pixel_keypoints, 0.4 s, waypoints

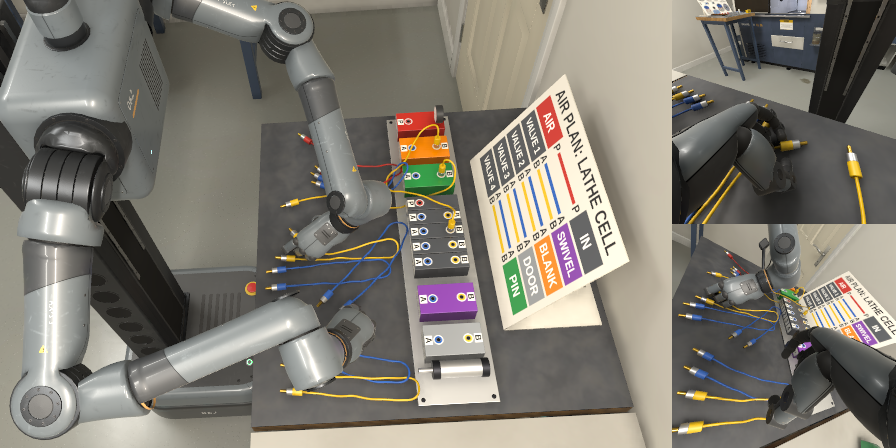R 16 210 1054, 4 54 84, 54 -72 43, 39, tips 17 9 116, 27 84 117, 6 44 75, -13 40 67. L -72 31 1327, -27 9 96, 68 -68 26, 14, tips 17 -25 108, 26 -67 109, 6 -44 75, -13 -40 67. Base. Camera 1137, -5 -54 -84

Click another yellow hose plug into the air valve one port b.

R506637500498702499518657501t500500500i500500500m500500500r500500500 L473510499469514499460526501t500500500i500500500m500500500r500501501 B500500500
